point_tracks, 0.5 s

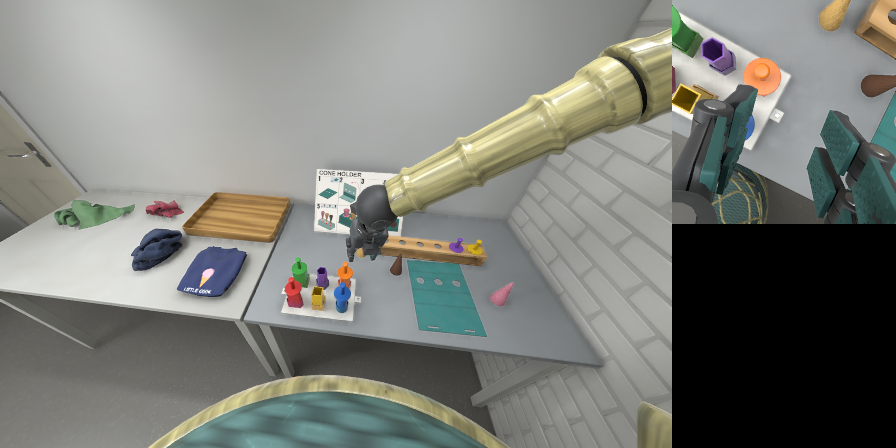R 73 77 641, -4 48 88, 100 -6 7, 50. Base. Camera 1570, 0 -75 -66
0: (367.4, 231.3, 0.536)
1: (348.4, 250.8, 0.638)
2: (372.6, 249.2, 0.643)
base: (0.000, 0.000, 0.000)

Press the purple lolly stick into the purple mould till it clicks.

0: (405.5, 225.0, 0.587)
1: (384.0, 242.7, 0.694)
2: (406.8, 243.3, 0.692)
